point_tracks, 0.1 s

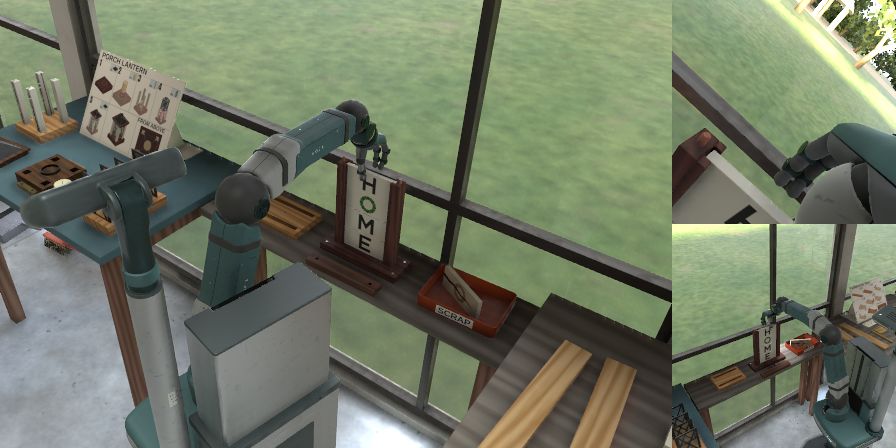R 86 -137 1587, -1 77 63, 59 -51 63, 50, tips 15 15 124, 21 80 126, 4 80 125. Base. Camera 1118, 3 -80 -59
0: (371.4, 127.0, 1.511)
1: (361.3, 175.0, 1.565)
2: (376.8, 162.3, 1.609)
3: (0.015, 0.015, 0.124)
4: (0.021, 0.080, 0.126)
5: (0.004, 0.080, 0.125)
base: (0.000, 0.000, 0.000)

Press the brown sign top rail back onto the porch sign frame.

0: (366.3, 124.0, 1.482)
1: (353.8, 173.3, 1.532)
2: (370.3, 161.6, 1.578)
3: (0.015, 0.013, 0.124)
